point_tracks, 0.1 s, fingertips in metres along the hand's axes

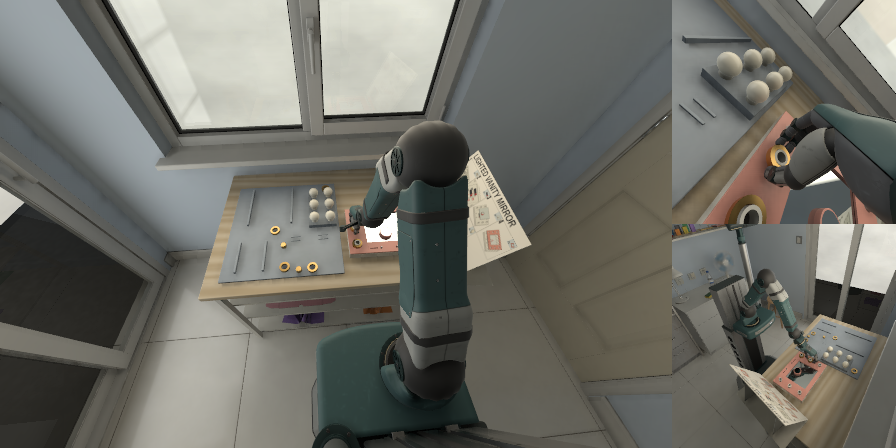R 73 11 903, -1 60 80, -13 -79 60, 31, tips 15 22 124, 21 68 125, 4 69 125. Base. Head -5 52. Camera 1528, 0 -62 -79
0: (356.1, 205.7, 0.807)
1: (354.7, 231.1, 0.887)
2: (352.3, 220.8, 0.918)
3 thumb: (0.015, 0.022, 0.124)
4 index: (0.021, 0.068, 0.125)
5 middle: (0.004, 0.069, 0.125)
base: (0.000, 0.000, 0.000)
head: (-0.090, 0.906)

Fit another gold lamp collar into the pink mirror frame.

0: (356.4, 205.7, 0.806)
1: (355.1, 231.6, 0.885)
2: (352.5, 220.3, 0.919)
3 thumb: (0.015, 0.019, 0.124)
4 index: (0.021, 0.072, 0.125)
5 middle: (0.004, 0.073, 0.125)
base: (0.000, 0.000, -0.001)
